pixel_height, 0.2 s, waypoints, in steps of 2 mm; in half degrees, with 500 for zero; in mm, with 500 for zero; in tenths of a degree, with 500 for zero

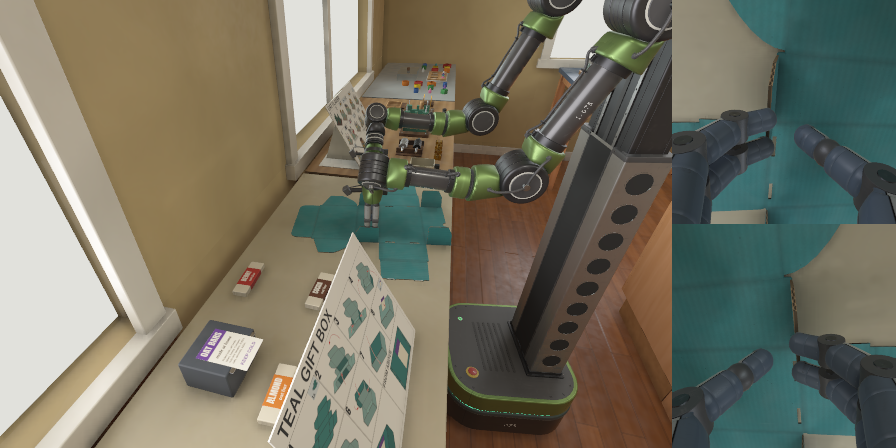R 112 620 1136, -2 99 -12, 10 12 99, 12, tips 0 -17 145, 12 12 145, -12 12 144. L 90 620 920, 0 99 12, 11 -12 99, 13, tips 0 16 145, 12 -14 145, -12 -14 145. Base. Camera 1554, -2 57 82, 100 3 0

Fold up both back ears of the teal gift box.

R371194459488500501496t500500500i500496499m500495500 L370217459512500498495t500500500i500506499m500506499 B500500500
